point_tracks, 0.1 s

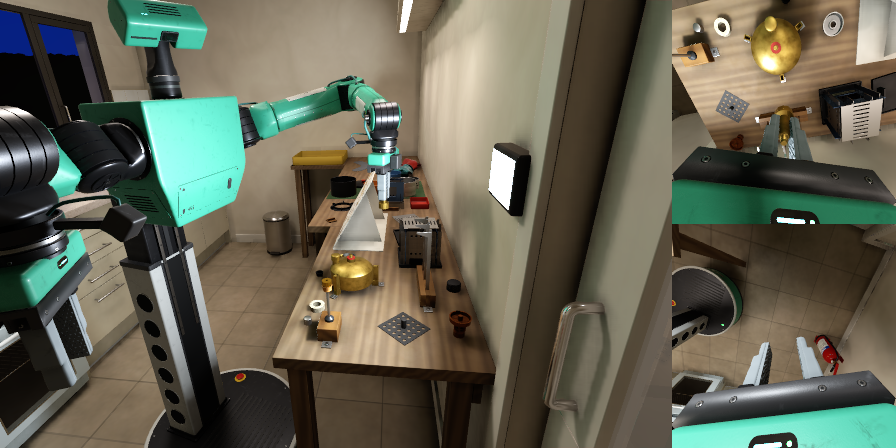R -270 138 350, 5 93 35, 28 33 -90, 34. L 133 -81 960, 5 93 37, 50 -34 80, 13. Base. Camera 566, -5 -93 -36
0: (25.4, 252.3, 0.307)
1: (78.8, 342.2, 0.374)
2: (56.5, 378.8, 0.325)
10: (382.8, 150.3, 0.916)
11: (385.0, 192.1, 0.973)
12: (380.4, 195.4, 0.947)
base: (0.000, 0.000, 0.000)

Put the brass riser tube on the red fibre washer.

0: (25.6, 252.2, 0.308)
1: (78.9, 342.1, 0.374)
2: (56.5, 378.6, 0.326)
10: (372.0, 157.6, 0.927)
11: (372.5, 199.1, 0.980)
12: (372.1, 201.3, 0.962)
